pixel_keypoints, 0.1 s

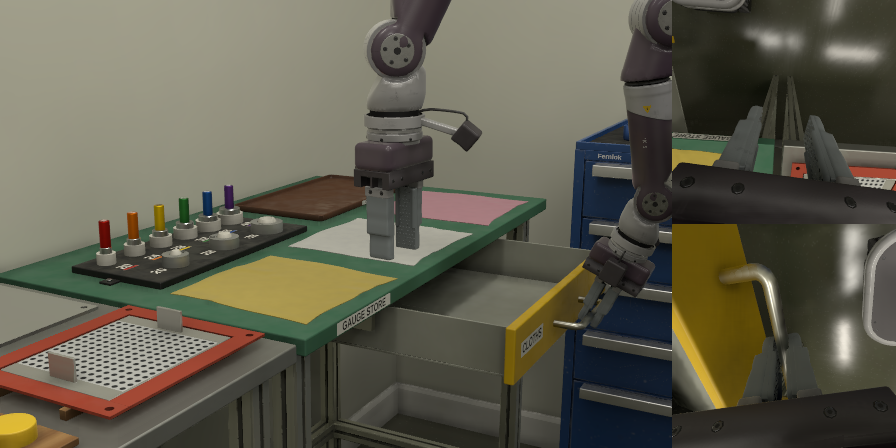R 420 150 1495, -34 85 41, 80 49 -35, 12. L 69 22 1067, 2 97 24, -60 20 -77, 44. Base. Camera 1262, -1 -97 -23

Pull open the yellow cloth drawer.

R791546497753632496764642498 L557375500542536500572518500 B500500500
